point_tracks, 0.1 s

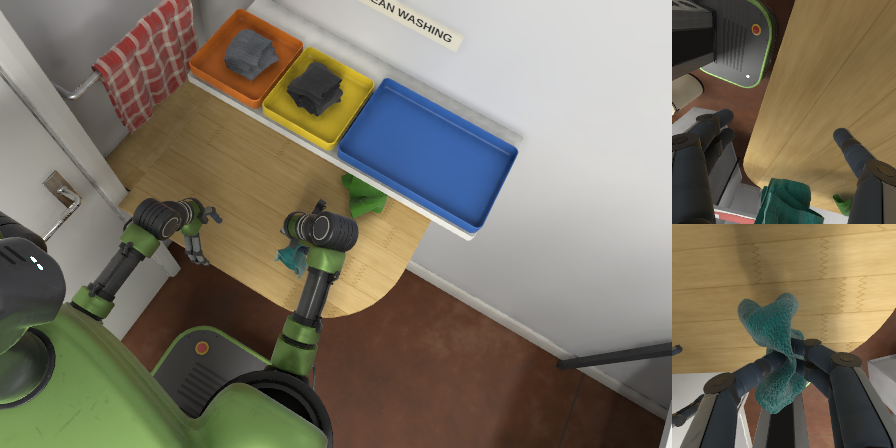R -89 47 1179, -11 30 95, 87 49 -5, 0, tips 0 -7 141, 12 10 145, -12 9 144. L -334 42 1256, 18 51 84, 22 -86 47, 110, tips 0 64 145, 12 -62 147, -12 -62 146. Base. Camera 1284, 11 -36 -93
0: (301.3, 228.2, 1.066)
1: (295.8, 240.0, 1.180)
2: (302.8, 244.0, 1.179)
3: (0.000, -0.007, 0.141)
4: (0.012, 0.010, 0.145)
5: (-0.012, 0.009, 0.144)
10: (188.8, 215.3, 1.155)
11: (217.2, 218.1, 1.286)
12: (200.2, 260.8, 1.226)
13: (0.000, 0.064, 0.145)
14: (0.012, -0.062, 0.147)
15: (-0.012, -0.062, 0.146)
base: (0.000, 0.000, 0.000)

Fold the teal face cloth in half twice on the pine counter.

0: (310.6, 230.3, 1.077)
1: (305.5, 242.7, 1.191)
2: (312.5, 246.5, 1.190)
3: (0.000, 0.013, 0.130)
4: (0.012, -0.009, 0.136)
5: (-0.012, -0.009, 0.135)
10: (188.8, 215.3, 1.155)
11: (217.2, 218.0, 1.286)
12: (200.2, 260.8, 1.226)
13: (0.000, 0.065, 0.145)
14: (0.012, -0.063, 0.147)
15: (-0.012, -0.063, 0.146)
